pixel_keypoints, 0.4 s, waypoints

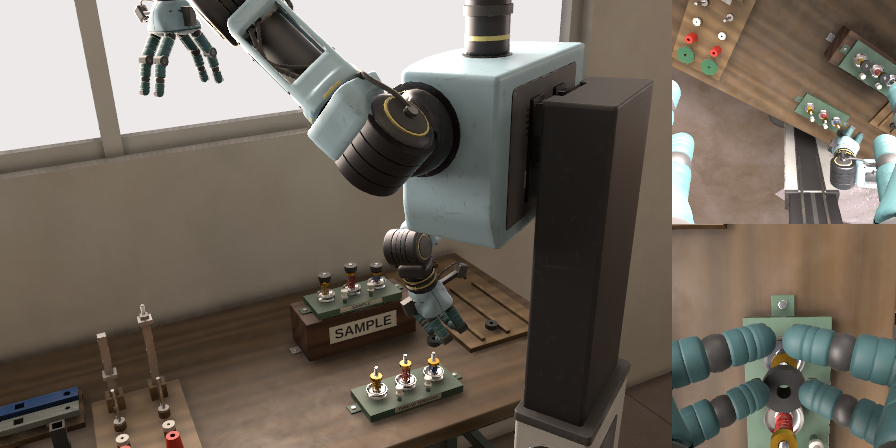R 211 215 1234, 38 79 48, 39 33 -86, 2, tips 19 -11 106, 19 7 105, -19 16 109, -19 -16 109. L -264 -246 1101, 5 93 37, 59 -33 73, 112, tips 19 66 131, 19 -66 131, -19 -66 131, -19 66 131. Base. Camera 777, -5 -93 -37

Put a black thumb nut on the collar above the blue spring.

R588598502605663500609670504t500500499i500499499m500492495r500508495 L336177500375277500316296500 B500500500
